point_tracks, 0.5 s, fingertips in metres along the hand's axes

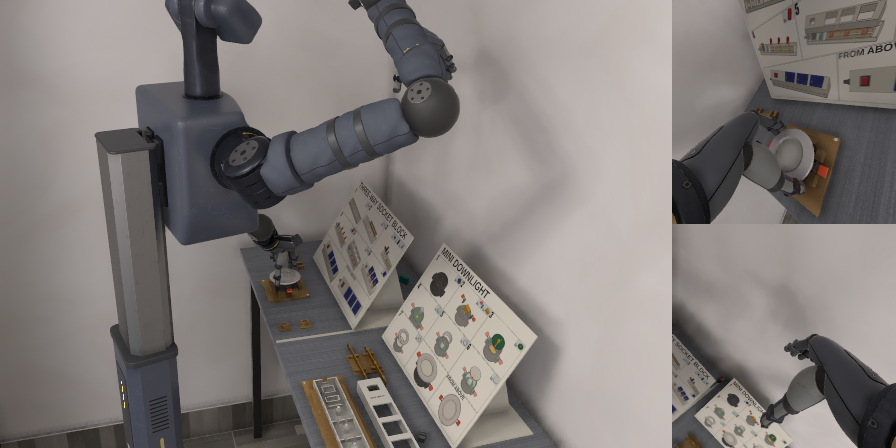R 175 -304 1386, 9 86 50, 82 -35 45, 96, tips 15 -12 123, 21 106 124, 4 106 125, -13 107 122, -28 104 102. L -148 145 1906, -1 90 44, -40 40 -83, 84, tips 15 2 125, 23 -98 127, 6 -96 125, -10 -44 55, -22 -42 51. Base. Camera 1006, 4 -90 -43
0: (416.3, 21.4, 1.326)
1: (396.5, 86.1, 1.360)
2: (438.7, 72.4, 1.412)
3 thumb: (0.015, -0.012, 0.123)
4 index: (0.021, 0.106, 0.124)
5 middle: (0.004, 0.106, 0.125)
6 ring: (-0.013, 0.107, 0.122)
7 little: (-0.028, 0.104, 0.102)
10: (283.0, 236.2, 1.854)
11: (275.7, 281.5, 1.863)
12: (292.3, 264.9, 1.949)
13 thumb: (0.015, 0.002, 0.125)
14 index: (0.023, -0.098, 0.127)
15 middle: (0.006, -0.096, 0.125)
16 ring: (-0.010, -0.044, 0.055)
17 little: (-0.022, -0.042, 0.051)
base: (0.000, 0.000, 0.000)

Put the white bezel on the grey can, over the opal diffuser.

0: (416.5, 21.4, 1.326)
1: (396.6, 86.1, 1.360)
2: (438.8, 72.4, 1.412)
10: (282.9, 236.4, 1.854)
11: (274.9, 282.4, 1.860)
12: (292.9, 264.4, 1.953)
13 thumb: (0.015, 0.006, 0.124)
14 index: (0.023, -0.101, 0.126)
15 middle: (0.006, -0.102, 0.125)
16 ring: (-0.010, -0.043, 0.056)
17 little: (-0.022, -0.042, 0.052)
